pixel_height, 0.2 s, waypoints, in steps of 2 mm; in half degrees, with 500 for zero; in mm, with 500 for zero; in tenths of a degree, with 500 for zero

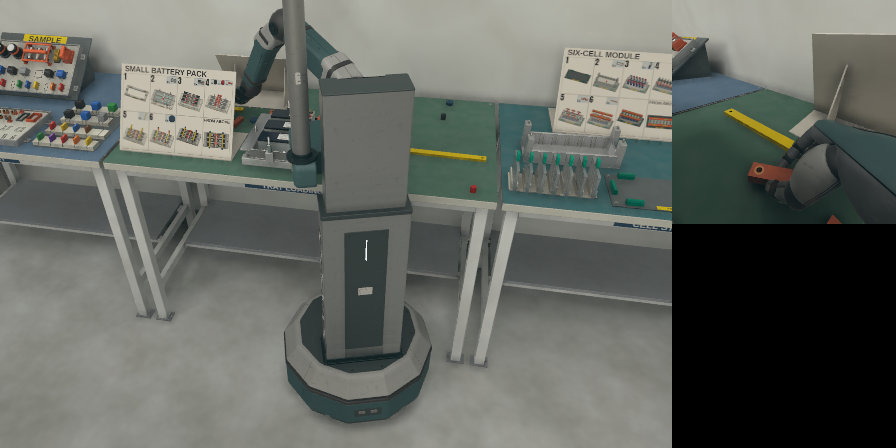R -458 1087 2042, -58 81 -5, -9 0 100, 7, tips 16 30 124, 16 61 124, 7 44 64. Base. Camera 1947, -1 63 78, 100 1 0

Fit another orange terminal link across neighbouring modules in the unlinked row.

R220108439500500500493t499505499i500496499m500501498 B500500500
